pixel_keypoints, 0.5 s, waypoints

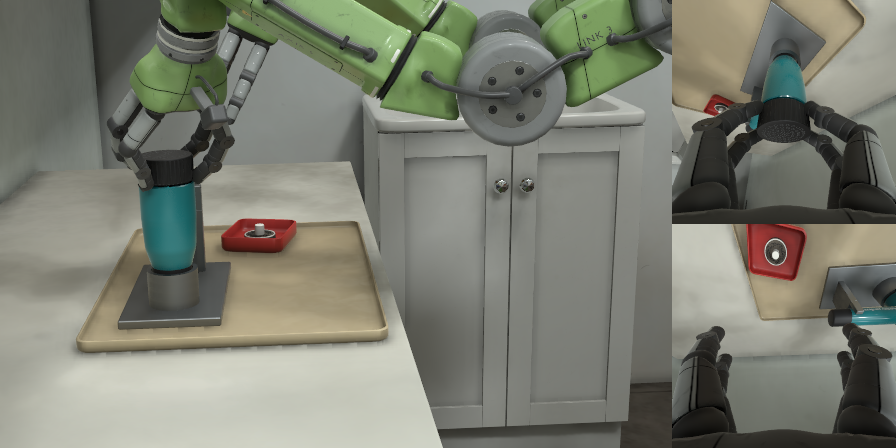R -148 -162 1311, -42 88 23, 2 26 -97, 126, tips 18 -75 147, 18 74 146, -18 74 147, -18 -74 146. L -183 -63 1076, -24 73 64, -85 15 -50, 43, tips 19 29 145, 18 -30 146, -18 -31 146, -18 30 146. Base. Camera 384, -2 -97 -26

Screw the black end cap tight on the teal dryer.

R423188500392303500381327500t500501500i500500500m500500500r500501500 L339272496300413503361404498t500502500i500498501m500498501r500502501 B500500500
